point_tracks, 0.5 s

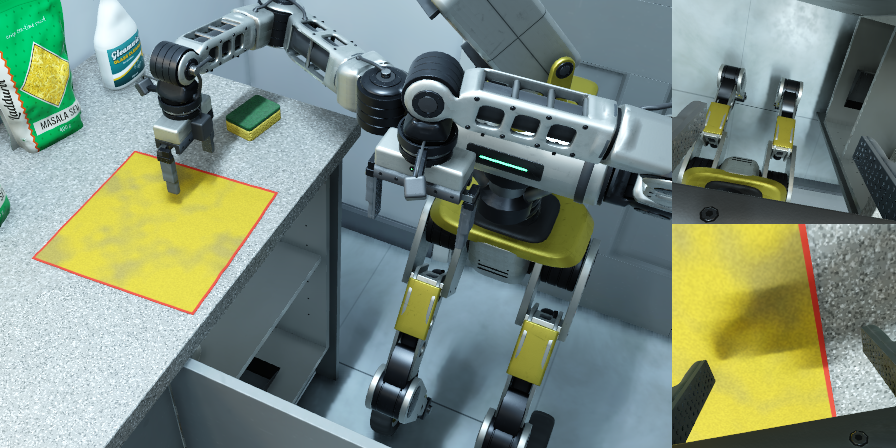R -254 -102 1353, -1 71 71, 38 -65 66, 110. L 105 -2 992, -1 71 70, -89 -32 31, 110. Camera 1832, 1 -71 -70
0: (181.0, 108.9, 1.268)
1: (170.8, 187.5, 1.310)
2: (208.4, 143.0, 1.395)
10: (424.7, 148.8, 0.907)
11: (370.4, 205.6, 1.012)
12: (464.2, 237.8, 0.972)

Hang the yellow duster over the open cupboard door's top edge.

0: (182.4, 113.6, 1.278)
1: (175.5, 187.8, 1.327)
2: (206.7, 150.5, 1.398)
10: (424.6, 148.8, 0.907)
11: (370.3, 205.5, 1.012)
12: (464.1, 237.8, 0.972)
